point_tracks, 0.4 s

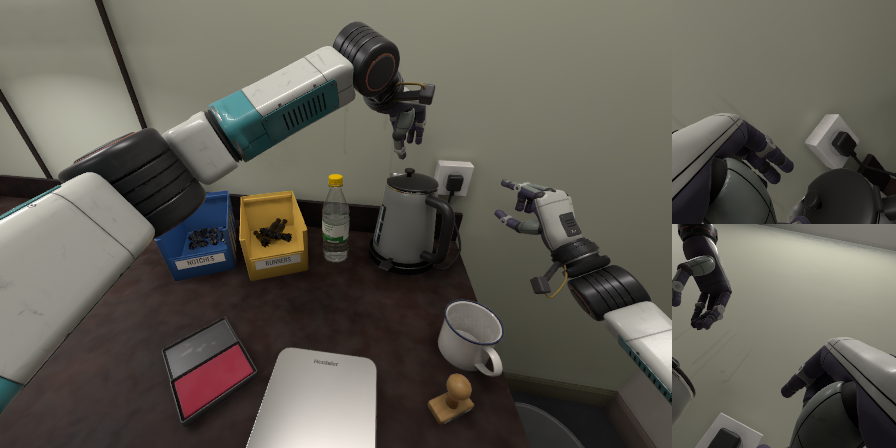R 350 -52 539, -32 -36 88, -7 -91 -40, 28, tips 15 15 122, 15 80 123, 6 36 87, -9 32 78, -19 32 71. L 151 -162 534, 21 66 72, -57 68 -46, 42, tips 14 -19 121, 22 -76 123, 3 -75 124, -13 -74 120, -28 -76 107. Camera 444, 0 -86 -51
0: (567.4, 217.8, 0.434)
1: (501.2, 209.0, 0.549)
2: (505.7, 186.8, 0.530)
3: (0.015, 0.015, 0.122)
4: (0.015, 0.080, 0.123)
5: (0.006, 0.036, 0.087)
6: (-0.009, 0.032, 0.078)
7: (-0.019, 0.032, 0.071)
10: (408.2, 82.8, 0.448)
11: (401.6, 152.5, 0.520)
12: (414.9, 136.3, 0.549)
13: (0.014, -0.019, 0.121)
14: (0.022, -0.076, 0.123)
15: (0.003, -0.075, 0.124)
16: (-0.013, -0.074, 0.120)
17: (-0.028, -0.076, 0.107)

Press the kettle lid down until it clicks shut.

0: (567.5, 217.9, 0.434)
1: (501.3, 209.1, 0.549)
2: (505.8, 187.0, 0.530)
4: (0.014, 0.080, 0.123)
7: (-0.018, 0.033, 0.071)
10: (398.2, 70.7, 0.403)
11: (392.6, 148.9, 0.475)
12: (407.4, 131.8, 0.503)
13: (0.015, -0.019, 0.122)
14: (0.022, -0.075, 0.123)
15: (0.003, -0.076, 0.124)
16: (-0.012, -0.075, 0.120)
17: (-0.027, -0.077, 0.107)
